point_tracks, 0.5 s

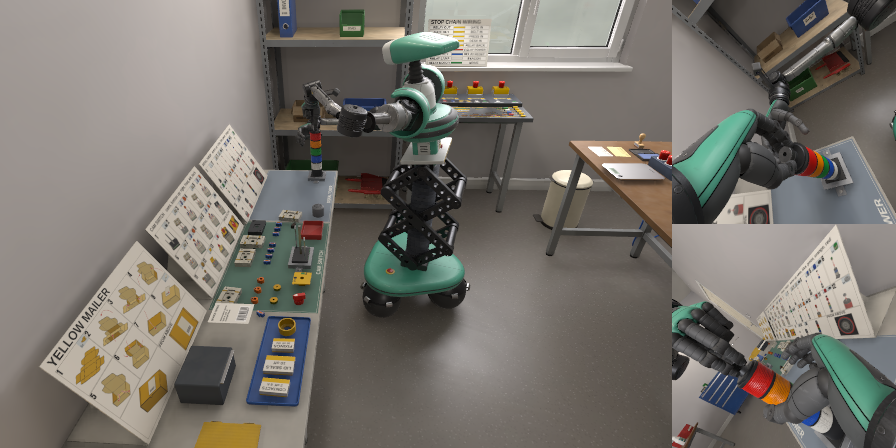R -115 -412 1994, 43 51 -74, -90 24 -36, 71, tips 15 4 125, 21 90 125, 4 90 125, -12 91 121, -28 92 108. L -94 -444 1920, 0 84 54, 12 53 -84, 16, tips 15 -32 124, 23 -62 125, 6 -62 125, -10 -42 57, -22 -41 51. Base. Camera 942, -1 -84 -55
0: (300.9, 126.2, 2.083)
1: (319.4, 133.3, 2.010)
2: (301.4, 136.6, 1.977)
3: (0.015, 0.004, 0.125)
4: (0.021, 0.090, 0.125)
5: (0.004, 0.090, 0.125)
6: (-0.012, 0.091, 0.121)
7: (-0.028, 0.092, 0.108)
10: (313.3, 97.8, 1.855)
11: (314.5, 125.8, 1.905)
12: (313.9, 123.1, 1.935)
13: (0.015, -0.032, 0.124)
14: (0.023, -0.062, 0.125)
15: (0.006, -0.062, 0.125)
16: (-0.010, -0.042, 0.057)
17: (-0.022, -0.041, 0.051)
base: (0.000, 0.000, 0.000)

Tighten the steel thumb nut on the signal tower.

0: (300.8, 126.3, 2.083)
1: (319.4, 133.3, 2.010)
2: (301.3, 136.7, 1.977)
3: (0.015, 0.003, 0.124)
6: (-0.012, 0.090, 0.121)
10: (313.0, 97.9, 1.856)
11: (311.8, 124.9, 1.917)
12: (316.1, 124.0, 1.926)
13: (0.014, -0.039, 0.122)
14: (0.023, -0.058, 0.124)
15: (0.007, -0.059, 0.123)
16: (-0.011, -0.043, 0.056)
17: (-0.022, -0.042, 0.051)
